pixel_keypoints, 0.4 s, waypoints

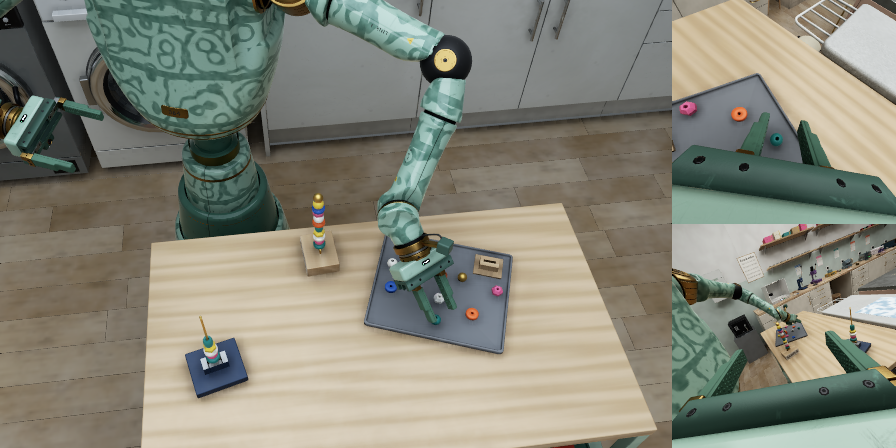R -465 -154 1225, 96 25 -9, -26 85 -47, 110. L 203 166 1299, 41 89 18, -81 45 -36, 40. Base. Camera 1204, 0 -60 -80

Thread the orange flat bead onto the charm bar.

L614535520626626520648603520 B500500500
